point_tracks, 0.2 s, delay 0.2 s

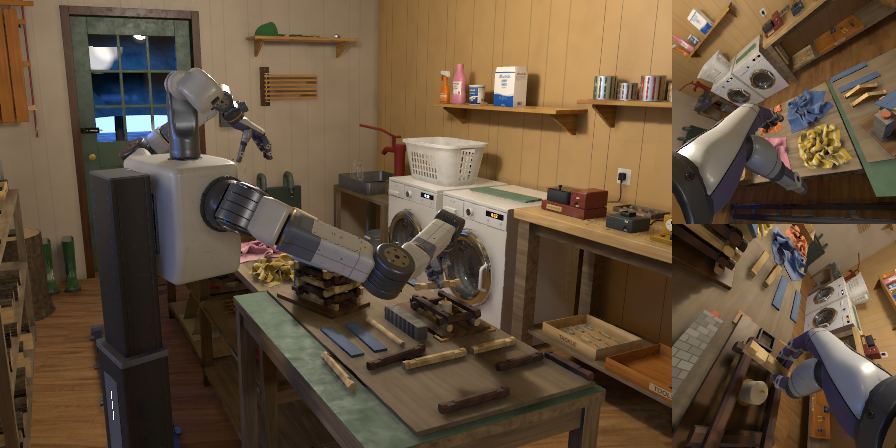R 291 167 1736, 21 93 29, -27 -23 94, 13, tips 15 33 124, 24 60 126, 6 61 125, -10 42 56, -22 42 51. L -268 -219 2004, 0 97 23, -77 15 -62, 96, tips 15 12 123, 21 -106 124, 4 -106 125, -13 -107 122, -28 -104 102. Base. Camera 685, 0 -97 -23
0: (429.8, 242.5, 1.702)
1: (439.4, 283.2, 1.721)
2: (434.4, 279.5, 1.752)
3: (0.015, 0.033, 0.124)
4: (0.024, 0.060, 0.126)
5: (0.006, 0.061, 0.125)
6: (-0.010, 0.042, 0.056)
7: (-0.022, 0.042, 0.051)
10: (252.4, 119.7, 1.977)
11: (238.4, 158.0, 1.968)
12: (268.3, 155.1, 2.040)
13: (0.015, 0.012, 0.123)
14: (0.021, -0.106, 0.124)
15: (0.004, -0.106, 0.125)
16: (-0.013, -0.107, 0.122)
17: (-0.028, -0.104, 0.102)
base: (0.000, 0.000, 0.000)

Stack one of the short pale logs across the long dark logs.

0: (424.8, 246.2, 1.728)
1: (433.4, 285.0, 1.757)
2: (429.5, 282.9, 1.775)
3: (0.016, 0.048, 0.120)
4: (0.022, 0.052, 0.123)
5: (0.006, 0.054, 0.122)
6: (-0.011, 0.042, 0.056)
